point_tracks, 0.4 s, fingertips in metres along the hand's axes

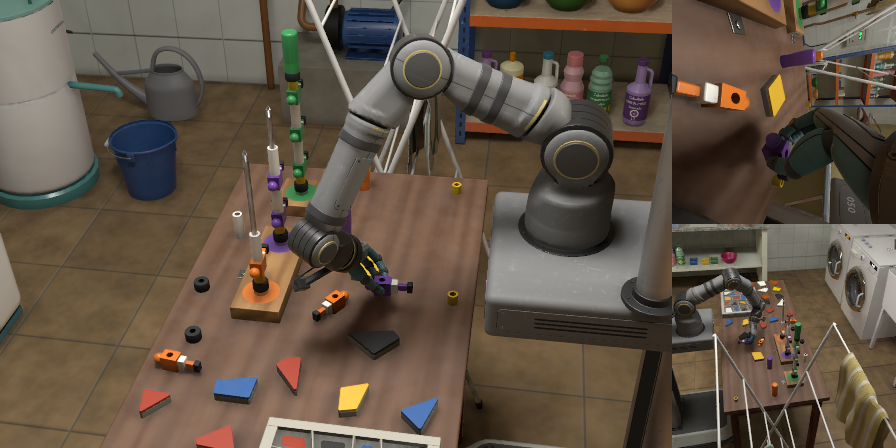R 77 103 1598, 58 70 42, 12 -58 81, 17, tips 13 25 104, 20 54 105, 6 54 105. Base. Camera 1069, -4 -81 -58
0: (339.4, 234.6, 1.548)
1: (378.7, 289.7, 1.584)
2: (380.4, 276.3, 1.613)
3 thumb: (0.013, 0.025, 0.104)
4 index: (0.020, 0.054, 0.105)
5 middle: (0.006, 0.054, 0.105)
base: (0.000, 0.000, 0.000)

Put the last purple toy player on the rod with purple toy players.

0: (330.2, 224.5, 1.516)
1: (372.5, 269.2, 1.576)
2: (369.3, 261.6, 1.593)
3 thumb: (0.015, 0.040, 0.099)
4 index: (0.019, 0.046, 0.103)
5 middle: (0.005, 0.046, 0.102)
